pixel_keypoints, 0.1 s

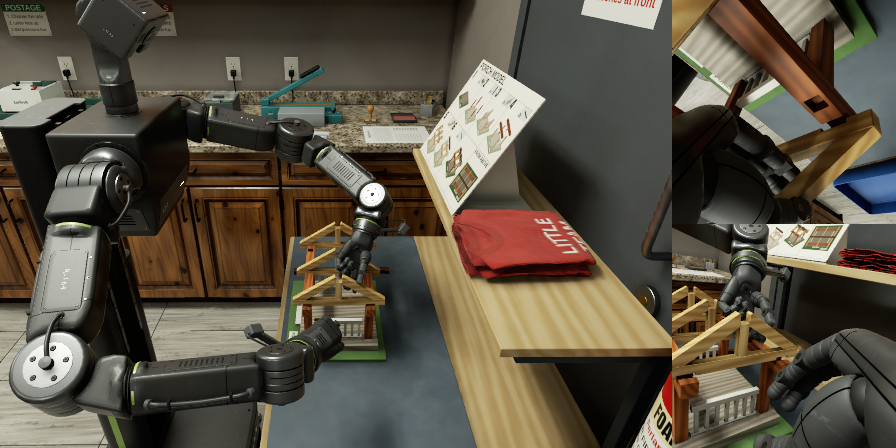R -40 209 850, -15 35 93, 76 -55 33, 25, tips 12 21 104, 20 58 105, 5 58 105, -8 34 56, -18 33 50. L 44 126 985, -8 63 -78, 47 -66 -58, 13, tips 13 -28 105, 17 -54 108, 3 -53 106, -8 -34 56, -18 -33 50. Base. Camera 812, 0 -87 -50

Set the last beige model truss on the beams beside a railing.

R486654500467679499488655501t500500500m500500500r499500500l500500500 L522535503522586507517594499t500496499i500502499m500503499r500500499l500500500 B500500500
